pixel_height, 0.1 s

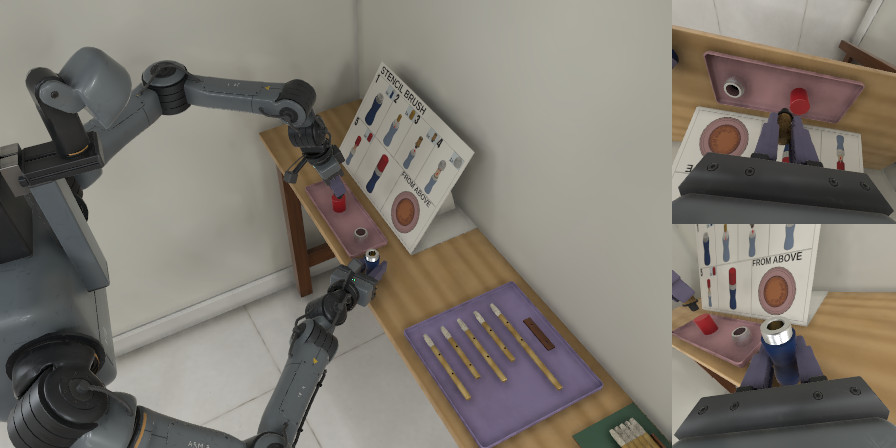R 28 1122 926, 52 26 82, 84 0 -54, 33. L -55 1052 1118, 27 95 13, -44 0 90, 19. Base. Camera 1160, -4 73 69, 100 6 0

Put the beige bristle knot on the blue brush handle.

R373264037500500500467 L343196118500509500496 B500500500
